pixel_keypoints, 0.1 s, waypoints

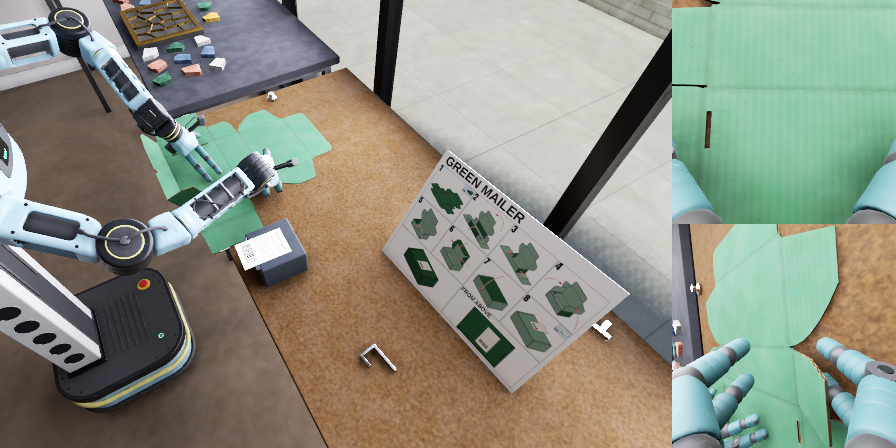R -189 -142 1112, -4 -11 99, 31 94 12, 57, tips 19 -37 131, 19 36 131, -19 38 131, -19 -37 131. L -398 -199 1227, 38 38 85, 51 67 -53, 112, tips 18 95 113, 19 -94 113, -19 -96 111, -19 96 111. Base. Camera 1629, -1 -61 -79

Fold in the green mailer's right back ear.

R421400502423394509435434496t500500500i500500500m500498500r500500500 L344375508379426508364388507t500499500i500499500m500505504r500499501 B500500500
